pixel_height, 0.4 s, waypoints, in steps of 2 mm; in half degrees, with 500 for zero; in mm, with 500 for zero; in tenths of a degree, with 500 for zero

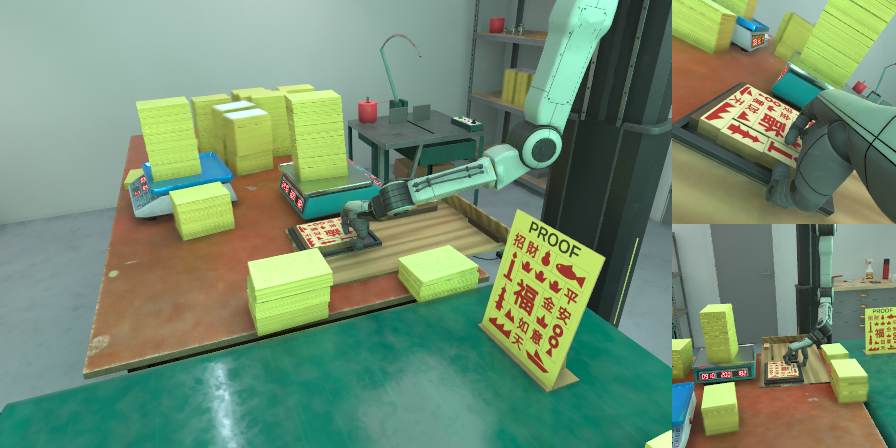R 14 628 1176, -25 95 18, -31 -25 92, 19, tips 22 30 128, 23 82 131, 8 54 76, -13 52 68. Base. Camera 1439, -2 44 90, 100 4 0

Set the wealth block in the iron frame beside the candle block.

R348233414500500500501t500500500i499500500m500500508r500498507 B500500500
